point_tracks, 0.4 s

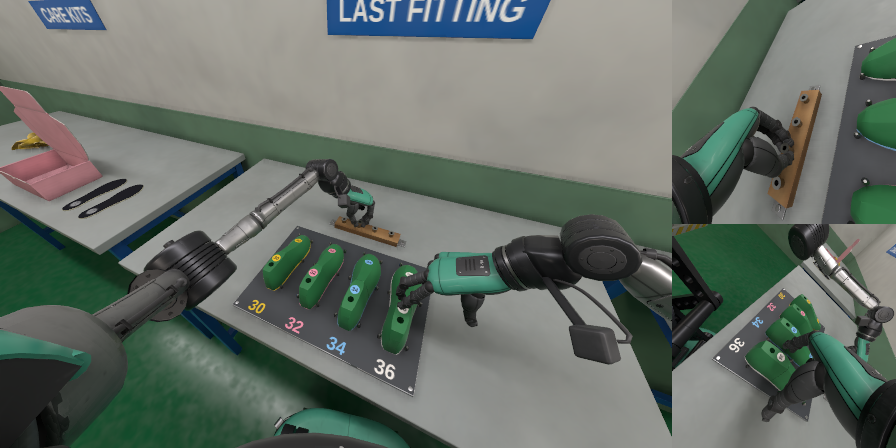R 174 149 389, 2 72 69, -94 -23 26, 96, tips 15 -10 123, 24 104 125, 7 105 126, -10 40 67, -22 39 60. L 72 -4 683, 1 72 69, -94 24 -23, 3, tips 15 -36 123, 24 -55 125, 6 -54 125, -10 -42 57, -22 -41 51. Base. Camera 1355, -1 -72 -69
0: (461.0, 268.7, 0.306)
1: (471.8, 320.1, 0.374)
2: (401.3, 298.3, 0.404)
3: (0.015, -0.010, 0.123)
4: (0.024, 0.104, 0.125)
5: (0.007, 0.105, 0.126)
6: (-0.010, 0.040, 0.067)
7: (-0.022, 0.039, 0.060)
10: (361.3, 189.2, 0.600)
11: (355.1, 222.5, 0.681)
12: (362.1, 220.7, 0.686)
13: (0.015, -0.036, 0.123)
14: (0.024, -0.055, 0.125)
15: (0.006, -0.054, 0.125)
16: (-0.010, -0.042, 0.057)
17: (-0.022, -0.041, 0.051)
base: (0.000, 0.000, 0.000)

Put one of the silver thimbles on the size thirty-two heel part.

0: (450.7, 250.7, 0.330)
1: (454.3, 301.8, 0.398)
2: (404.2, 283.0, 0.427)
3: (0.015, 0.004, 0.124)
4: (0.024, 0.086, 0.125)
5: (0.007, 0.085, 0.125)
6: (-0.009, 0.040, 0.067)
7: (-0.021, 0.039, 0.060)
10: (358.5, 178.2, 0.554)
11: (353.0, 215.1, 0.635)
12: (359.6, 213.6, 0.639)
13: (0.016, -0.044, 0.120)
14: (0.023, -0.050, 0.123)
15: (0.006, -0.050, 0.123)
17: (-0.021, -0.041, 0.052)
